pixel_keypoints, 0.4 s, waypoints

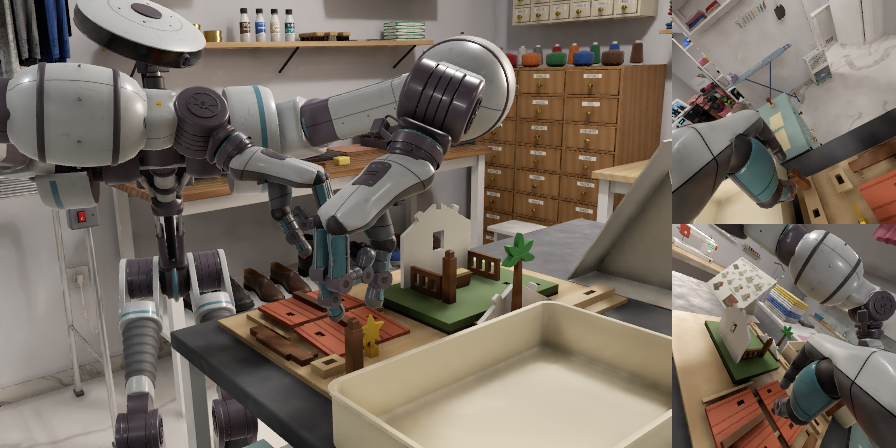R -32 28 985, 28 95 16, 91 -21 -37, 6, tips 21 39 154, 23 77 155, 9 54 93. L 23 86 747, 1 98 22, 75 -15 64, 20, tips 21 -30 153, 23 -86 155, 8 -54 92. Camera 396, -3 -97 -24

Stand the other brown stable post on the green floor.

R455414500469530501487524499t500500500i500500500m500500499 L517502510527647505508657514t500494500i500508500m500500500
